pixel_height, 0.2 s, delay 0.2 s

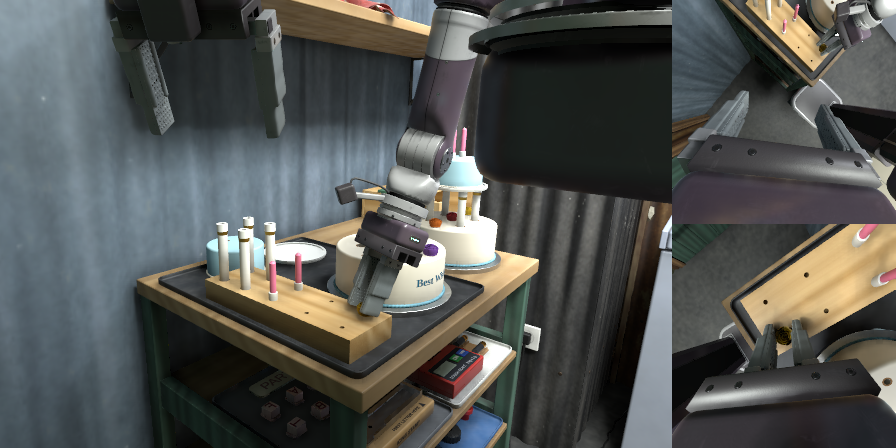R 46 266 596, -35 92 -19, -47 1 88, 24. L -104 11 410, 6 91 42, 99 0 -14, 94. Base. Camera 323, 0 25 97, 100 -2 0

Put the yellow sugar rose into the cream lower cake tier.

R365290074500500500497 L215116312 B500500500
